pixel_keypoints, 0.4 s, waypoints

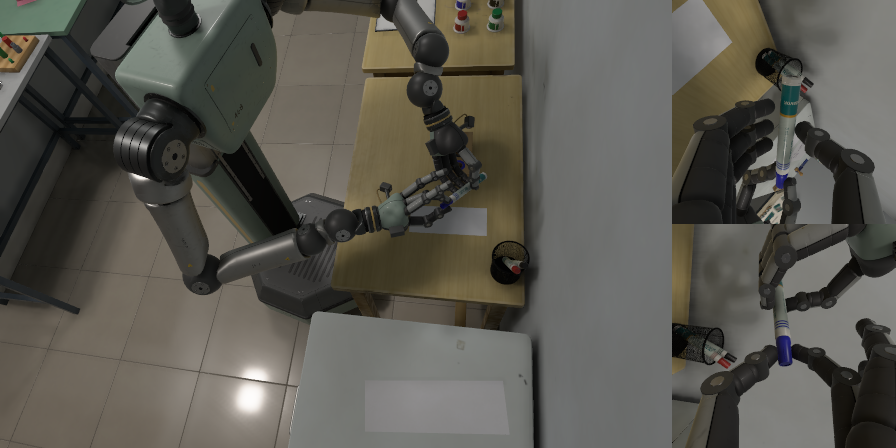R 241 -42 1030, 98 -19 -5, -17 -64 -75, 10, tips 0 -14 144, 23 77 145, 0 13 146, -23 86 142. L 300 -93 1058, 46 85 25, 43 3 -90, 21, tips 0 21 145, 23 -18 147, 0 -18 147, -23 -18 147. Base. Camera 1180, -19 -44 -88

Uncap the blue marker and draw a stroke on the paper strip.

R553486500606475497606466504t500507498i500501500m500490496r500501500 L608369499632438509626440490t500495500i500509500m500508500r500508500 B500500500
